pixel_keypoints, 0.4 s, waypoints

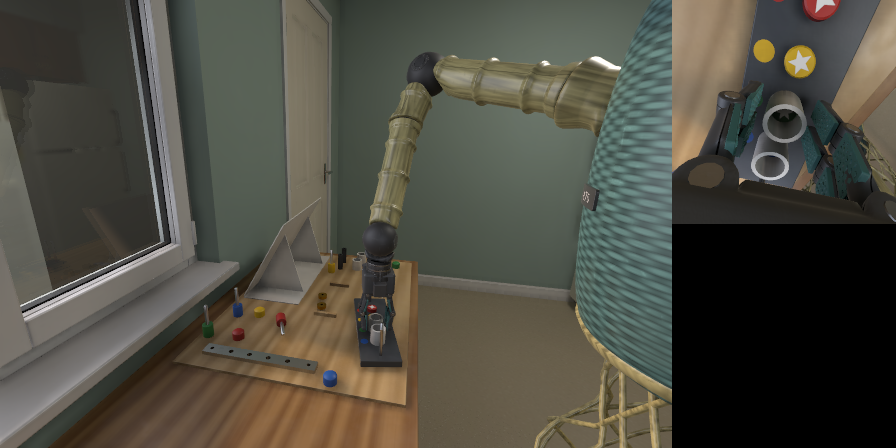R 108 259 898, -1 96 29, 100 1 0, 53. Base. Camera 563, 1 -96 -28

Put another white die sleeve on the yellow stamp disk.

R541571498 B500500500
